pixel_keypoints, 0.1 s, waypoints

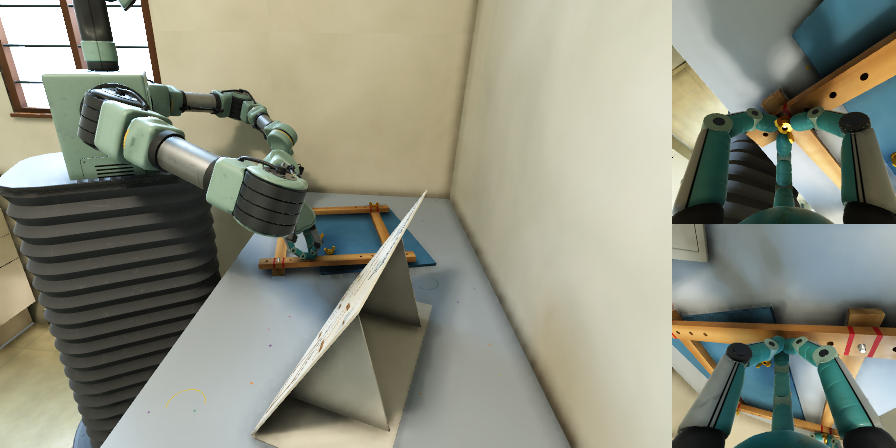R -66 77 951, 27 82 51, -83 -7 55, 0, tips 0 -6 146, 2 4 145, -7 1 146. L -170 -48 1260, -2 91 41, 100 3 -3, 14, tips 0 17 133, 12 -8 133, -13 -7 133. Base. Camera 500, 1 -91 -41

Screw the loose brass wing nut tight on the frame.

R458487501481547492465544510t500523484i474483477m531485474 L447426500451478496447476504t500493496i491507492m510505493 B500500500
